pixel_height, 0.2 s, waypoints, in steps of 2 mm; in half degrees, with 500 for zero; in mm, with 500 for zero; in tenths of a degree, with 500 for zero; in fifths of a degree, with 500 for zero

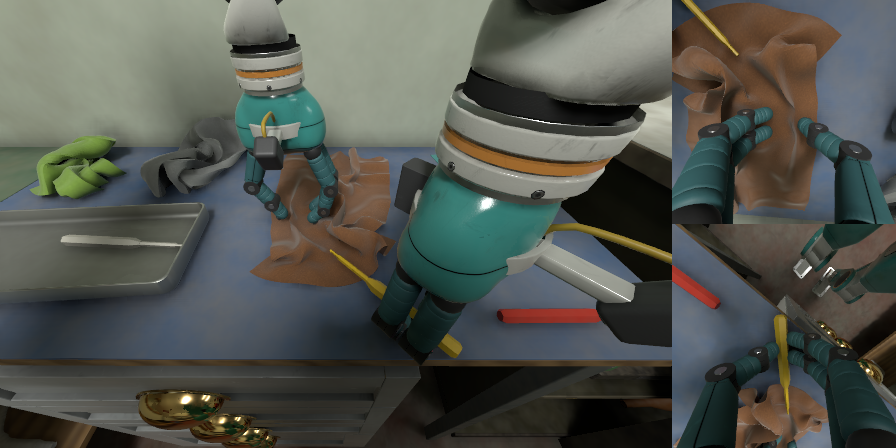R 75 202 97, 0 100 0, -73 0 -68, 7, tips 0 -13 145, 12 10 146, -12 10 146. L -51 204 250, 5 100 2, -100 5 1, 27, tips 0 24 147, 12 -20 147, -12 -20 147. Base. Head 0 43. Camera 1049, 0 68 73, 100 0 0

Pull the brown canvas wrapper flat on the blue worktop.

R431307431500500500493t500529484i500478489m500477489 L295197432499500499499t500498499i500499500 B499500500 E504496
